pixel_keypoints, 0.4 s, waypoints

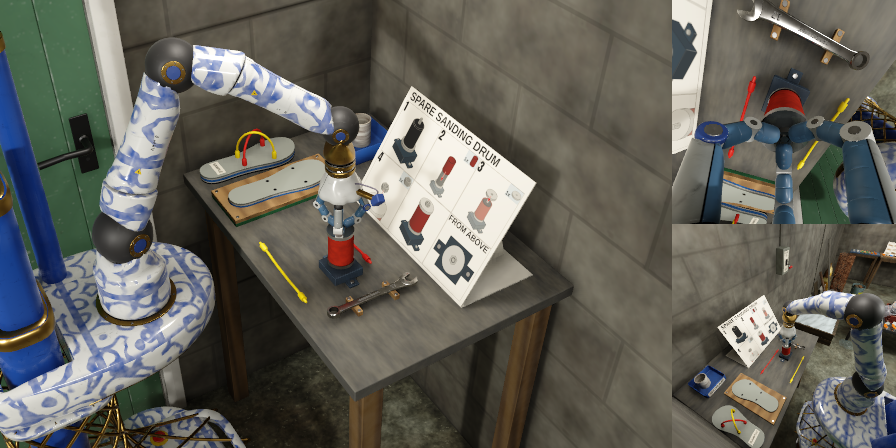R 10 9 1749, 1 77 64, -91 27 -31, 12, tips 0 -14 131, 13 7 132, -12 7 132. Base. Camera 1248, 0 -77 -64

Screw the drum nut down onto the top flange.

R503436500511499503498511497t500497500i503502500m497502500 B500500500
